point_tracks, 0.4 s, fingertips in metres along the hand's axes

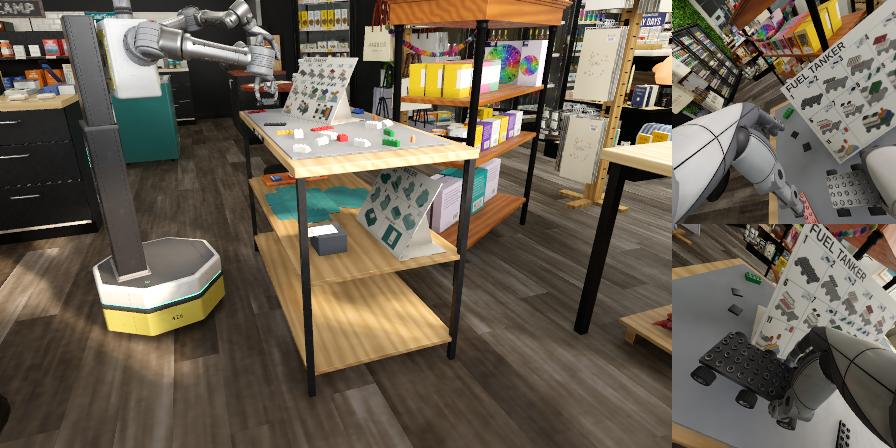R -326 -594 2031, 2 92 39, 96 -12 24, 37, tips 13 14 134, 16 88 135, 7 47 69, -11 45 61. L -336 -805 2076, 2 92 38, -84 22 -50, 104, tips 9 10 133, 25 -112 135, 7 -113 135, -11 -113 131. Base. Camera 1167, -2 -92 -38
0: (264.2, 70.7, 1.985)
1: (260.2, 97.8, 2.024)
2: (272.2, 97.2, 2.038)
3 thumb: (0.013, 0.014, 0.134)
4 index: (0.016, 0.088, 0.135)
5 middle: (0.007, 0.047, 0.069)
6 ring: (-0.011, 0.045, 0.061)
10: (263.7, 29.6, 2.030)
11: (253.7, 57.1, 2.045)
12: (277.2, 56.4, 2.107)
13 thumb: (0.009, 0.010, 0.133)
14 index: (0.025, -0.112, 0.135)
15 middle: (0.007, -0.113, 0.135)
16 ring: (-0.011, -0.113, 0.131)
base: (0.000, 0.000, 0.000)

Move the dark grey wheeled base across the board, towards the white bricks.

0: (271.9, 70.3, 1.904)
1: (269.3, 98.4, 1.950)
2: (278.7, 98.1, 1.952)
3 thumb: (0.014, 0.042, 0.128)
4 index: (0.019, 0.059, 0.130)
5 middle: (0.007, 0.048, 0.068)
6 ring: (-0.011, 0.046, 0.060)
10: (263.7, 29.5, 2.029)
11: (253.8, 57.0, 2.044)
12: (277.3, 56.3, 2.106)
